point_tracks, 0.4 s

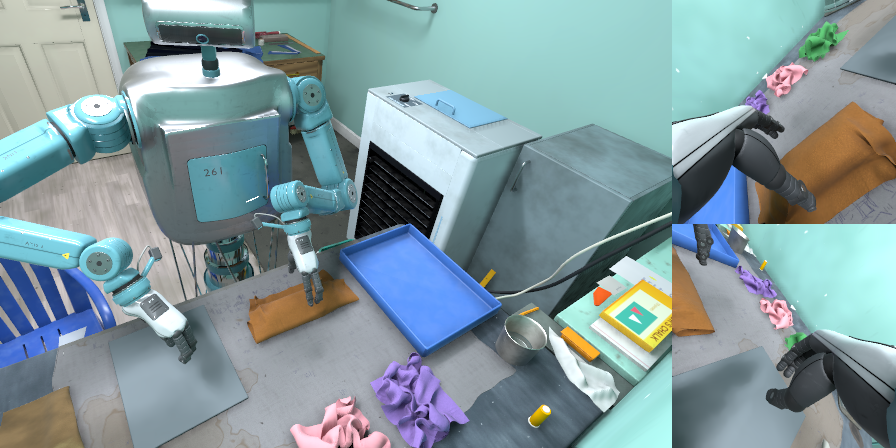R -314 245 762, -2 80 60, 84 34 -43, 30, tips 15 24 124, 21 69 125, 4 69 125. L -85 150 948, -9 77 64, -53 -58 62, 96, tips 15 10 124, 21 -104 125, 4 -104 126. Base. Camera 814, 9 -77 -64
0: (162.3, 305.6, 0.690)
1: (169.3, 340.0, 0.773)
2: (186.1, 352.0, 0.751)
3: (0.015, 0.024, 0.124)
4: (0.021, 0.069, 0.125)
5: (0.004, 0.069, 0.125)
10: (302.7, 248.5, 0.871)
11: (290.1, 268.2, 0.984)
12: (312.2, 300.0, 0.912)
13: (0.015, 0.010, 0.124)
14: (0.021, -0.104, 0.125)
15: (0.004, -0.104, 0.126)
base: (0.000, 0.000, 0.000)

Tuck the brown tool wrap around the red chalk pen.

0: (162.3, 305.5, 0.690)
1: (169.3, 340.0, 0.772)
2: (186.1, 352.0, 0.751)
5: (0.004, 0.069, 0.126)
10: (305.8, 260.0, 0.873)
11: (291.1, 274.7, 0.987)
12: (312.9, 309.1, 0.922)
15: (0.004, -0.104, 0.125)
